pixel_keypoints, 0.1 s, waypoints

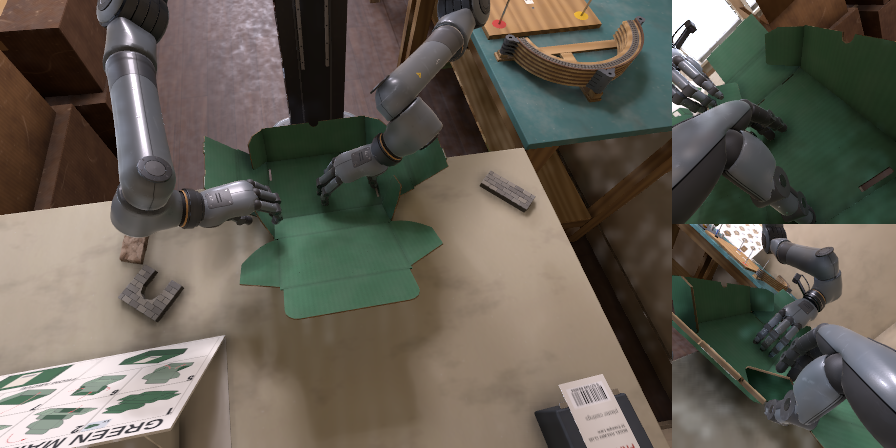R -150 -22 740, 30 33 89, 88 -47 -12, 35, tips 17 21 124, 26 72 125, 6 72 125, -15 73 121. L 28 -84 837, -3 47 88, 99 -10 9, 96, tips 17 10 123, 29 -102 125, 6 -104 124, -18 -103 121. Base. Camera 1520, 1 -46 -89

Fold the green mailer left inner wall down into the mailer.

R387444500413491498430477501t500508500i500492500m500492500r500492500 L515396510538441509487449511t500501500i500500500m500497502r500500500 B500500500
